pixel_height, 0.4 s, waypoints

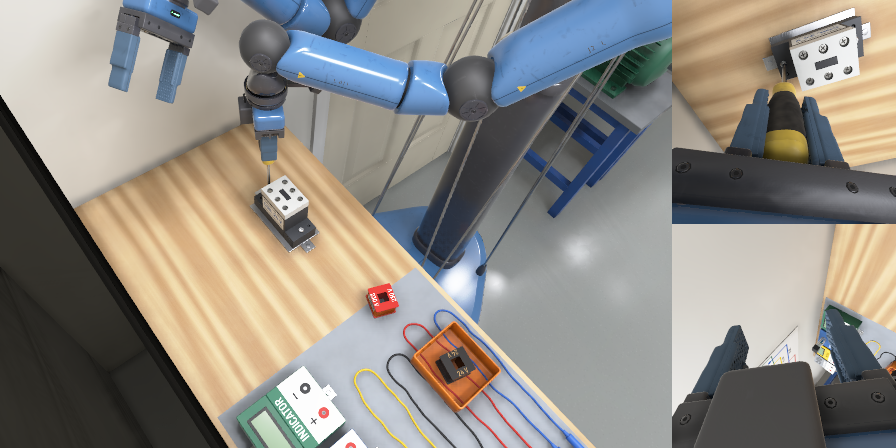R -224 533 546, -23 66 -71, 48 71 51, 76. L -58 728 617, 0 100 0, 18 0 -98, 30. Base. Camera 911, 8 85 53, 100 -9 0

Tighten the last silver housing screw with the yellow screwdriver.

R143086377501500500500 L267145183500398500470 B500500500
